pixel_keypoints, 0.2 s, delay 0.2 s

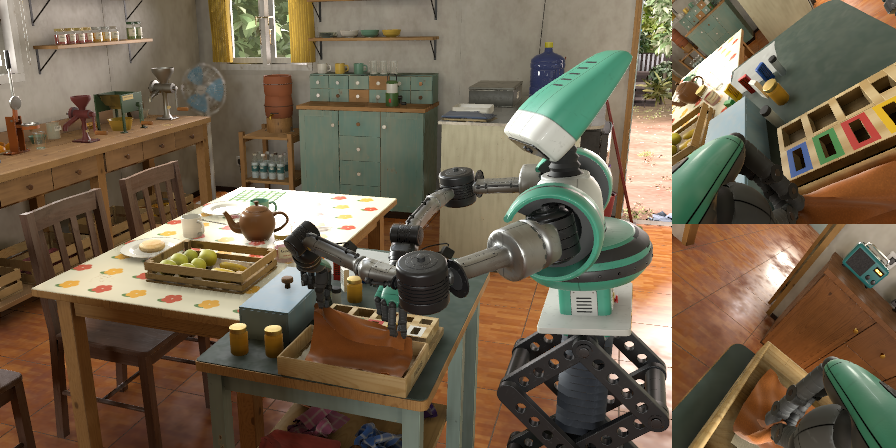R 147 243 1601, 2 95 30, -34 29 -89, 0, tips 14 44 124, 25 52 126, 5 57 124, -10 43 56, -22 42 51. L -32 186 1660, 3 95 30, -19 30 -93, 0, tips 14 -40 122, 24 -44 123, 5 -52 124, -10 -43 56, -22 -42 51. Base. Camera 1594, -2 -96 -29

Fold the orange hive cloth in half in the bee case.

R563587501t504523489i495486493m500491496r500500500l500500500 L484547501485621501487616501t503485494i496506497m500509496r500500500l500500500 B500500500
